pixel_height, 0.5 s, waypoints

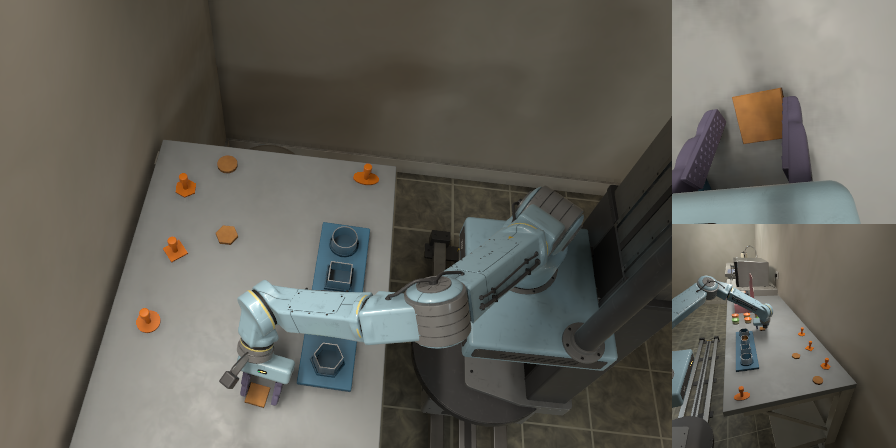R -97 1256 381, -16 82 -54, -96 -1 27, 51. Base. Camera 1276, 5 85 52, 100 -6 0

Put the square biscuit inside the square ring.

R247389018500500500484 B500499500
